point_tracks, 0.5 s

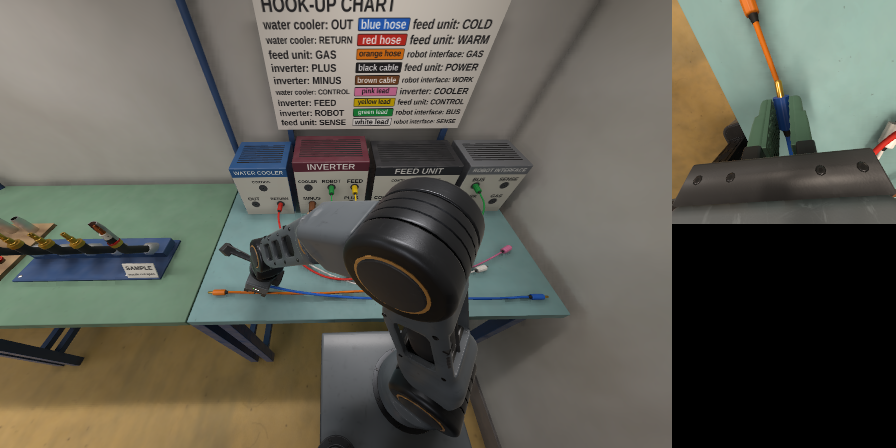R -210 161 608, -40 54 74, 16 -75 64, 14. Base. Camera 628, 0 -65 -76
0: (265.1, 264.3, 0.520)
1: (255.4, 288.3, 0.597)
2: (260.2, 276.6, 0.619)
base: (0.000, 0.000, 0.000)

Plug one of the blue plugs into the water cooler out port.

0: (256.6, 243.2, 0.537)
1: (251.7, 261.1, 0.631)
2: (256.8, 255.7, 0.642)
base: (0.000, 0.000, 0.001)
